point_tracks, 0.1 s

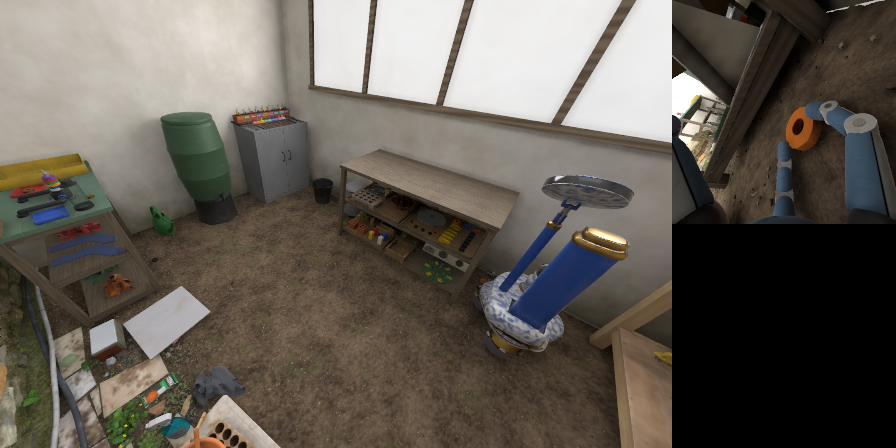R 1351 502 2011, -73 -26 63, 12 86 49, 106, tips 0 -112 126, 30 17 146, -30 19 147. Base. Camera 1591, 4 -80 -60
0: (501.6, 284.7, 1.935)
1: (487.0, 273.7, 1.980)
2: (484.1, 284.1, 2.041)
3: (0.000, -0.112, 0.126)
4: (0.030, 0.017, 0.146)
5: (-0.030, 0.019, 0.147)
base: (0.000, 0.000, 0.000)

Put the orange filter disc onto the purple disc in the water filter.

0: (501.5, 284.7, 1.935)
1: (486.9, 274.0, 1.982)
2: (484.1, 283.8, 2.040)
3: (0.000, -0.095, 0.136)
4: (0.028, 0.018, 0.146)
5: (-0.027, 0.018, 0.146)
